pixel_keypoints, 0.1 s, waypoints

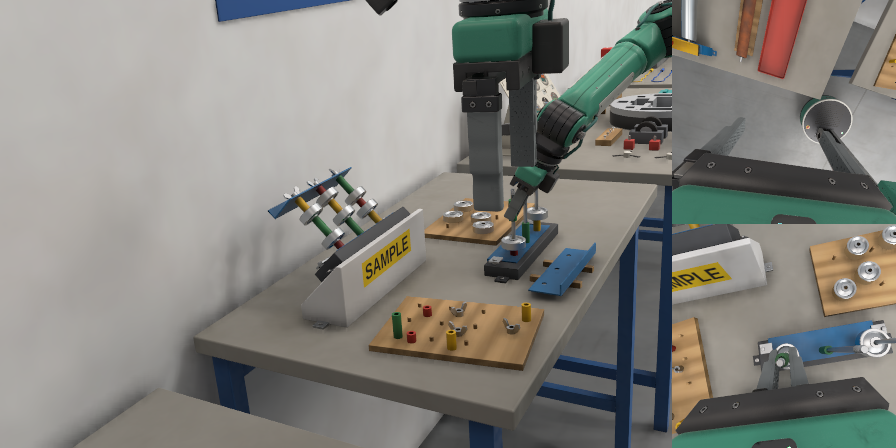R 360 -25 1479, -30 79 53, 53 -32 78, 15. L 135 -42 574, 10 94 32, 43 -33 84, 110. Base. Camera 611, -10 -94 -32

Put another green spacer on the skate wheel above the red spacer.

R701435509674508512676504504 L668184498688388498651455497 B500500500
